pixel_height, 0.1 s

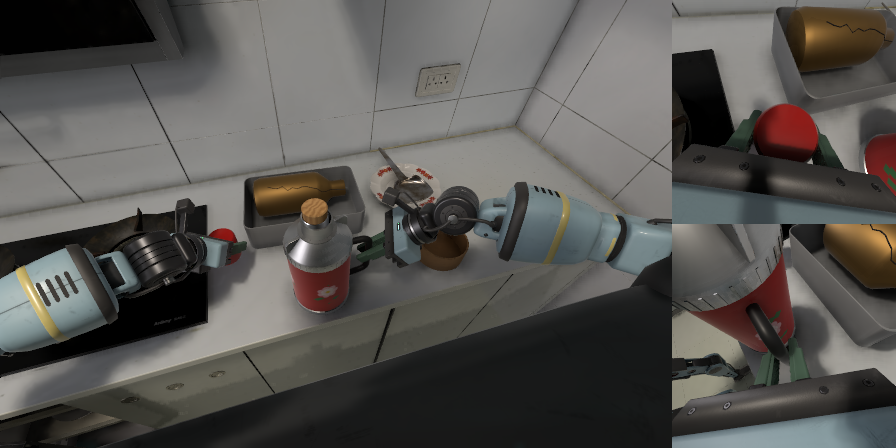R 59 509 359, -71 70 7, 10 0 100, 14. L -250 539 407, 19 71 68, 97 -2 -25, 62. Base. Head -16 49. Camera 610, 0 76 65, 100 0 0

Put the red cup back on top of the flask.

R363251102501500500487 L223231112500500500490 B500500500
